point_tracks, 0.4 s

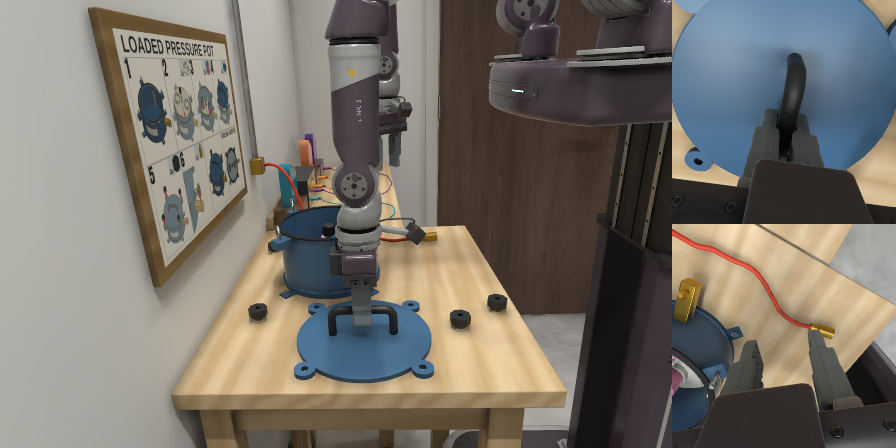R 121 -147 1047, 6 94 34, 83 -24 51, 42. L 43 145 700, 6 94 34, 6 -34 94, 14. Base. Camera 1243, -7 -94 -34
0: (384.0, 111.1, 1.006)
1: (375.1, 164.2, 1.031)
2: (394.8, 160.0, 1.063)
10: (358.2, 244.6, 0.659)
11: (361.3, 307.5, 0.716)
12: (361.3, 318.7, 0.684)
base: (0.000, 0.000, 0.000)

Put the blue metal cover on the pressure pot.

0: (383.8, 111.2, 1.006)
1: (374.9, 164.3, 1.031)
2: (394.6, 160.1, 1.063)
10: (357.9, 229.6, 0.651)
11: (361.0, 296.5, 0.701)
12: (361.0, 302.9, 0.682)
